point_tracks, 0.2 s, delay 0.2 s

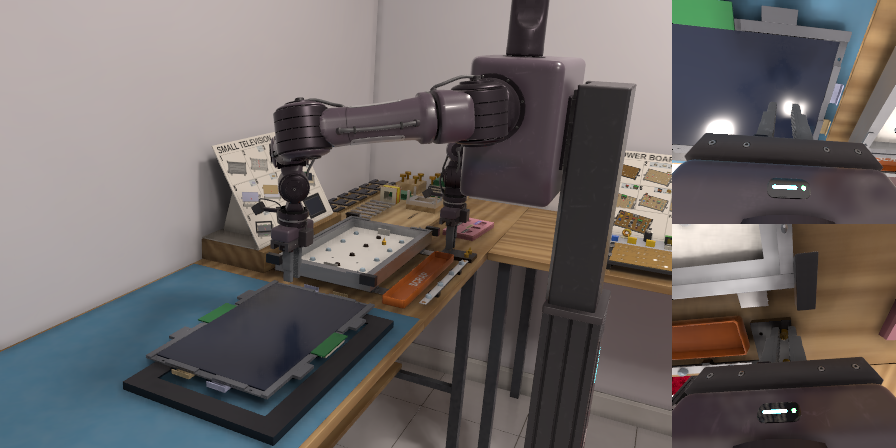R 342 61 1896, -3 96 29, 47 -25 85, 12. L -100 114 1443, -4 96 29, 46 -24 85, 21. Base. Camera 604, 3 -96 -29
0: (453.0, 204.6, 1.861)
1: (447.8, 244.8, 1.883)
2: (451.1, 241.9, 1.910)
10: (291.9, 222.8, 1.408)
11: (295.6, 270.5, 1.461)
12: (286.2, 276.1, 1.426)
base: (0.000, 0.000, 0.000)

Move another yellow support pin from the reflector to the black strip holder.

0: (452.7, 205.9, 1.863)
1: (447.0, 246.5, 1.880)
2: (451.3, 242.7, 1.915)
10: (292.0, 222.8, 1.408)
11: (295.6, 270.5, 1.460)
12: (286.3, 276.1, 1.426)
